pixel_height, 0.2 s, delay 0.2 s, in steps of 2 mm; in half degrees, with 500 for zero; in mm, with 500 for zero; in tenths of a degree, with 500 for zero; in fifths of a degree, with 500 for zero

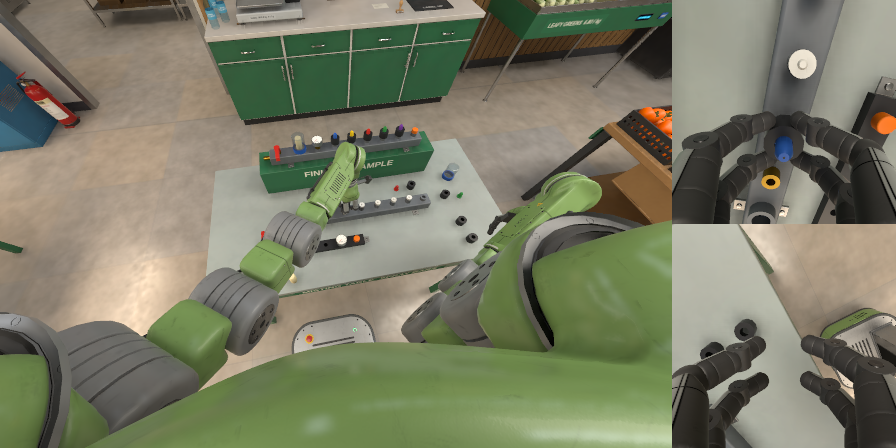R 516 658 293, 0 100 0, -29 0 -96, 29, tips 18 -23 147, 18 22 146, -18 22 147, -18 -22 147. L 37 732 467, -1 100 0, 37 0 -93, 12, tips 20 12 145, 18 -15 146, -18 -13 145, -18 13 145. Base. Head -10 62. Camera 1629, 0 88 47, 100 0 0

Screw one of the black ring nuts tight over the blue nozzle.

R496238486500500500501t500500500i500500500m500500500r500500500 L345205449500500500511t499507500i500493500m500493500r500506500 B500500500 E500500
